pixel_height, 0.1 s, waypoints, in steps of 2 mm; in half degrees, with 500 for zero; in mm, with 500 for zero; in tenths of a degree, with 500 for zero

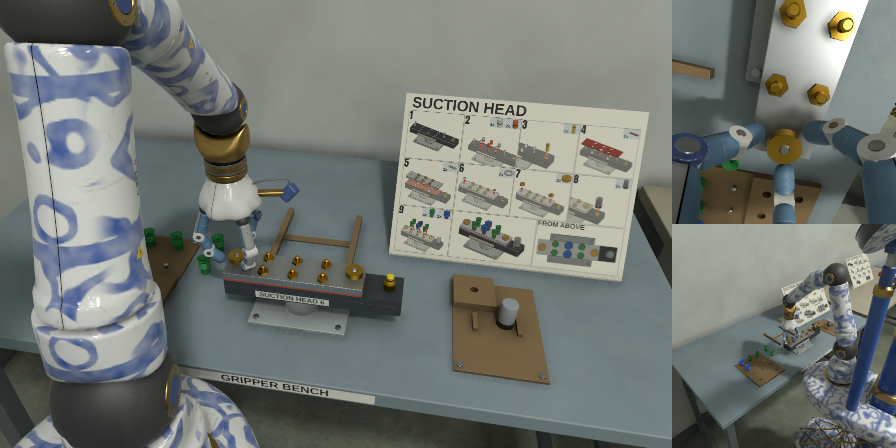R -151 543 654, 0 100 -1, -44 -1 -90, 37, tips 0 -26 146, 23 13 146, -23 13 147. Base. Camera 1494, 1 59 81, 100 -1 0

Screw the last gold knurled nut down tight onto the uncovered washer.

R236253475500500500491t500504500i496498500m504497500 B500500500
